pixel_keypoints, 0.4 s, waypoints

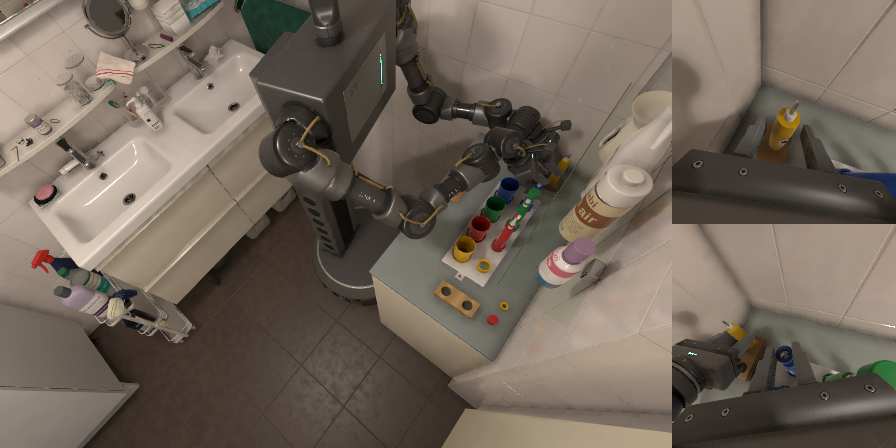R 612 -139 996, 81 38 46, -17 89 -43, 23. L 732 -188 1099, 75 60 28, -52 79 -32, 48. Base. Camera 1093, -16 -46 -88

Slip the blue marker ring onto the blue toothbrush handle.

R680408522701428519703442523 L701376500 B500500500
